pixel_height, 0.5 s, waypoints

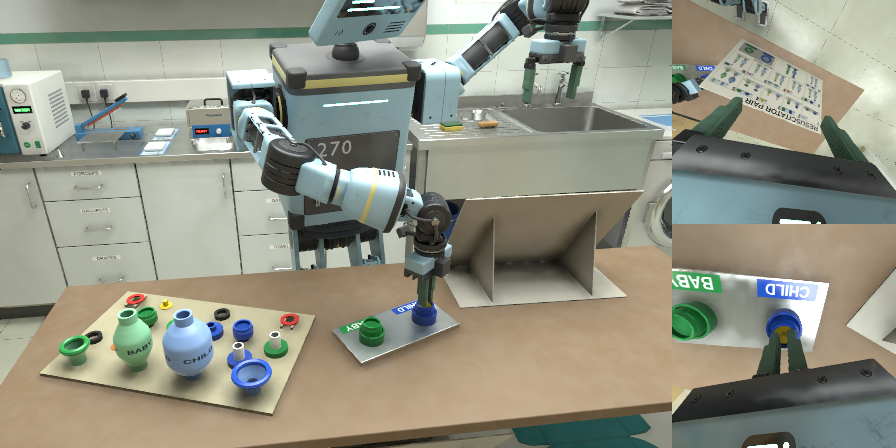R 191 631 923, 0 100 0, 68 0 73, 11. L 488 236 1160, 0 100 0, 95 0 30, 110. Base. Camera 700, 0 43 90, 100 1 0

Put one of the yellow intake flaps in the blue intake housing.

R424298068500500500511 L548094464 B500500500
